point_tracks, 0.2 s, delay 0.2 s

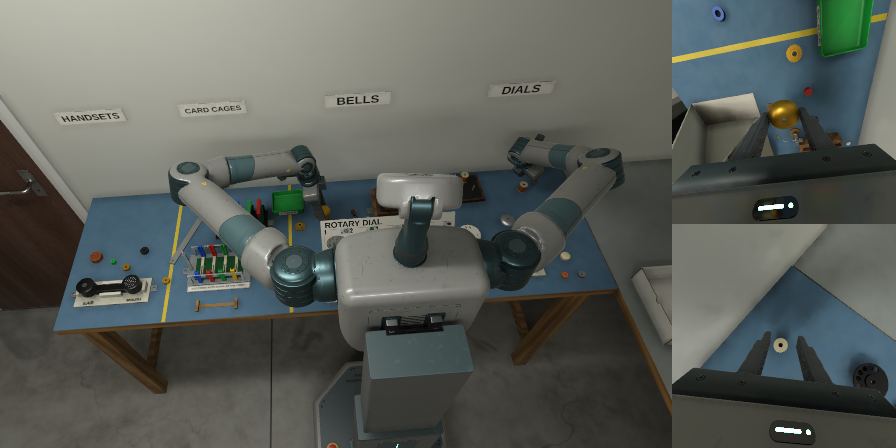R 732 -174 1761, 43 28 86, 56 66 -49, 48. L -48 -46 1596, 21 56 80, -5 -81 58, 57. Base. Camera 1421, -2 -58 -81
0: (524.8, 165.1, 1.657)
1: (520.5, 171.7, 1.777)
2: (534.2, 182.8, 1.744)
10: (312.3, 187.8, 1.500)
11: (320.7, 200.8, 1.618)
12: (321.3, 218.5, 1.573)
base: (0.000, 0.000, 0.000)

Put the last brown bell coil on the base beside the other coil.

0: (524.5, 166.6, 1.663)
1: (520.3, 173.0, 1.783)
2: (534.0, 184.0, 1.749)
10: (322.4, 175.3, 1.505)
11: (328.0, 189.4, 1.623)
12: (332.1, 204.1, 1.585)
